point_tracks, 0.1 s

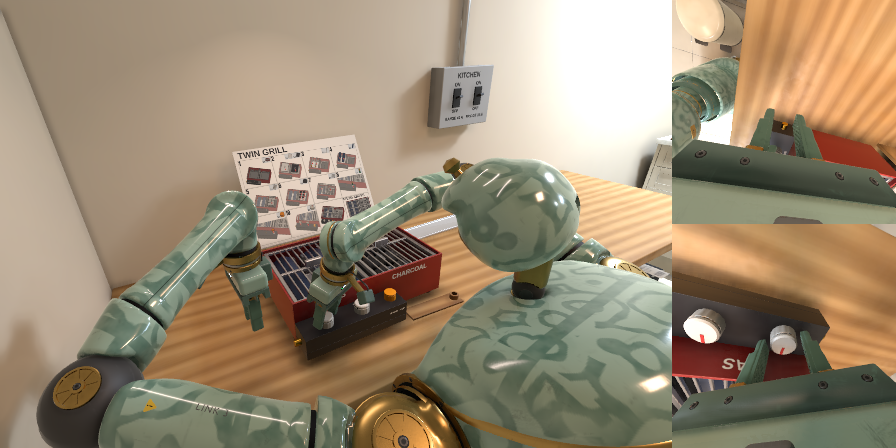R -23 203 758, -17 82 55, -55 38 -74, 46. L -155 176 643, 5 90 43, -52 -34 78, 28. Base. Camera 606, -4 -90 -43
0: (334.2, 274.8, 0.692)
1: (333.1, 306.4, 0.782)
2: (316.0, 323.5, 0.733)
10: (241.7, 262.5, 0.591)
11: (248.6, 309.9, 0.662)
12: (257.1, 324.1, 0.624)
base: (0.000, 0.000, 0.000)

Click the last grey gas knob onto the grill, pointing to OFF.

0: (333.2, 262.4, 0.680)
1: (332.2, 296.0, 0.770)
2: (314.8, 312.7, 0.721)
10: (241.8, 262.5, 0.591)
11: (248.7, 309.9, 0.661)
12: (257.1, 324.1, 0.624)
